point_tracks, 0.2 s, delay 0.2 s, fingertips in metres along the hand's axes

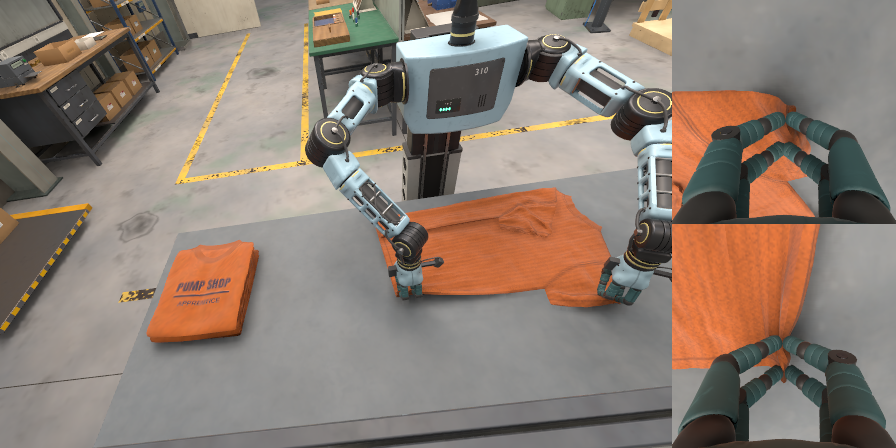R 205 191 899, 14 69 71, 12 70 -70, 0, tips 19 -9 129, 19 6 127, -19 7 128, -19 -8 128. L 702 177 802, 13 69 71, -45 68 -58, 0, tips 19 9 128, 19 -6 127, -19 -5 127, -19 5 127. Base. Camera 1635, -13 -69 -71
0: (407.6, 264.5, 0.813)
1: (405.4, 286.4, 0.906)
2: (407.3, 292.4, 0.892)
3 thumb: (0.019, -0.009, 0.129)
4 index: (0.019, 0.006, 0.127)
5 middle: (-0.019, 0.007, 0.128)
6 ring: (-0.019, -0.008, 0.128)
10: (634.8, 264.2, 0.717)
11: (609.5, 295.4, 0.796)
12: (609.0, 289.1, 0.807)
13 thumb: (0.019, 0.009, 0.128)
14 index: (0.019, -0.006, 0.127)
15 middle: (-0.019, -0.005, 0.127)
16 ring: (-0.019, 0.005, 0.127)
base: (0.000, 0.000, 0.000)

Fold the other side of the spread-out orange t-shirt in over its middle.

0: (407.6, 263.5, 0.812)
1: (405.4, 285.6, 0.904)
2: (407.4, 291.5, 0.890)
3 thumb: (0.019, 0.009, 0.119)
4 index: (0.019, -0.019, 0.111)
5 middle: (-0.019, -0.019, 0.111)
6 ring: (-0.019, 0.019, 0.111)
10: (636.0, 262.7, 0.714)
11: (610.3, 294.1, 0.793)
12: (609.8, 287.8, 0.805)
13 thumb: (0.019, -0.008, 0.120)
14 index: (0.019, 0.018, 0.112)
15 middle: (-0.019, 0.019, 0.112)
16 ring: (-0.019, -0.018, 0.112)
